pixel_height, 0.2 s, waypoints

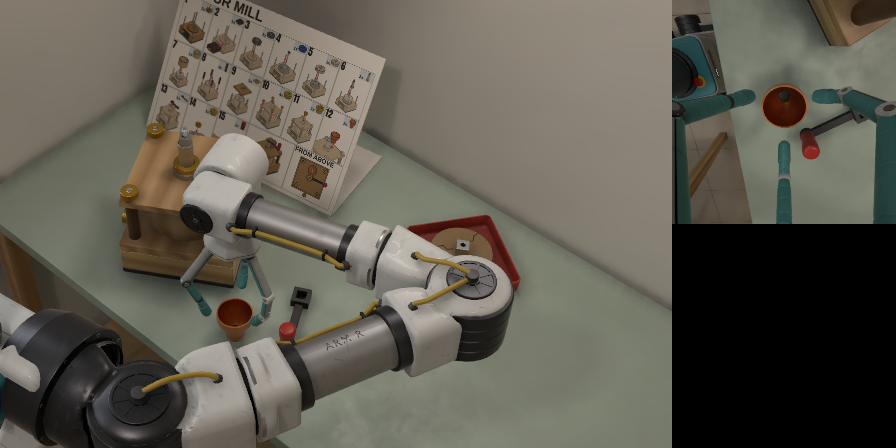R -77 1185 906, 0 100 0, 95 0 32, 71, tips 0 -43 199, 36 21 199, -36 21 199. Camera 1272, 5 74 67, 100 -7 0

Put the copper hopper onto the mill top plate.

R234307075500500500501t500499500i500500500m499500499
